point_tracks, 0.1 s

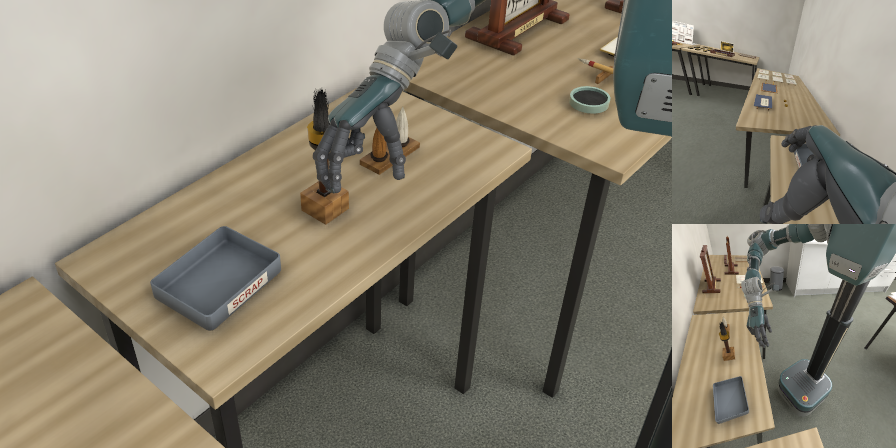R 41 -66 1106, 10 96 25, -91 19 -38, 86, tips 15 -4 124, 24 97 125, 6 97 125, -10 40 66, -21 39 59. Base. Camera 892, -3 -76 -65
0: (357.2, 88.7, 1.076)
1: (398.3, 169.4, 1.126)
2: (330.1, 181.9, 1.086)
3: (0.015, -0.004, 0.124)
4: (0.024, 0.097, 0.125)
5: (0.006, 0.097, 0.125)
6: (-0.010, 0.040, 0.066)
7: (-0.021, 0.039, 0.059)
base: (0.000, 0.000, 0.000)

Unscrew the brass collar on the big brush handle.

0: (342.9, 61.8, 1.089)
1: (382.0, 138.1, 1.156)
2: (319.6, 155.0, 1.107)
4: (0.023, 0.098, 0.125)
5: (0.006, 0.098, 0.125)
6: (-0.009, 0.040, 0.066)
7: (-0.021, 0.039, 0.060)
